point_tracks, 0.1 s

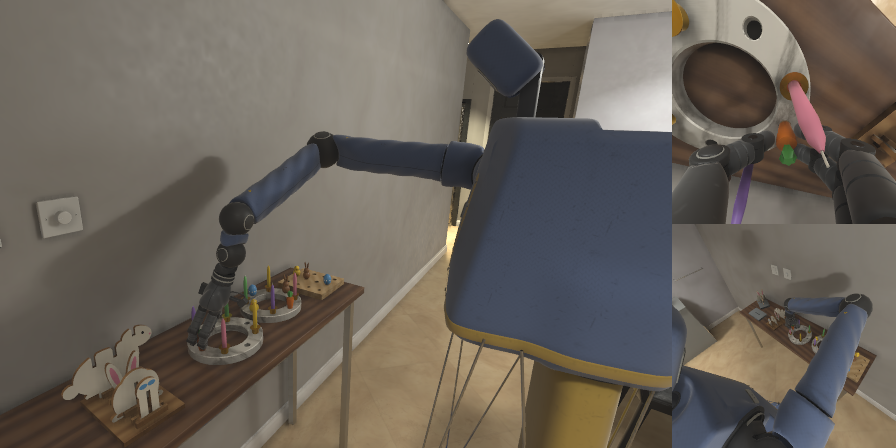R -375 318 1052, -36 91 20, -8 18 -98, 23, tips 0 -23 177, 15 22 178, -15 23 178. Base. Camera 659, 3 -96 -26
0: (214.5, 298.8, 1.028)
1: (205.2, 332.2, 1.073)
2: (198.6, 339.5, 1.031)
3: (0.000, -0.023, 0.177)
4: (0.015, 0.022, 0.178)
5: (-0.015, 0.023, 0.178)
base: (0.000, 0.000, 0.000)

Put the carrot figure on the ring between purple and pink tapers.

0: (214.5, 298.8, 1.027)
1: (206.0, 331.3, 1.078)
2: (197.7, 340.5, 1.025)
3: (0.000, -0.030, 0.177)
4: (0.015, 0.028, 0.178)
5: (-0.015, 0.028, 0.178)
